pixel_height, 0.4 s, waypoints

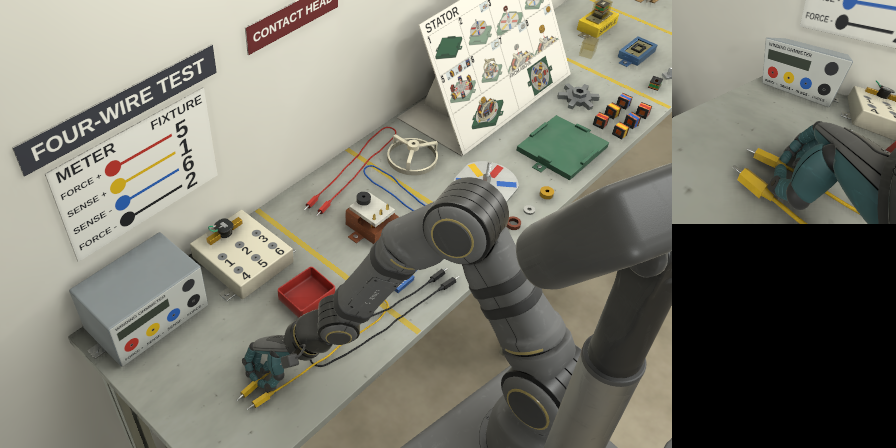R -138 1132 705, -29 86 -42, -71 10 69, 0, tips 15 31 90, 16 46 91, 5 37 58. Base. Camera 1130, 0 72 69, 100 1 0

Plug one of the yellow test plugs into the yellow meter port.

R254375026t500502499i500498499m500501497
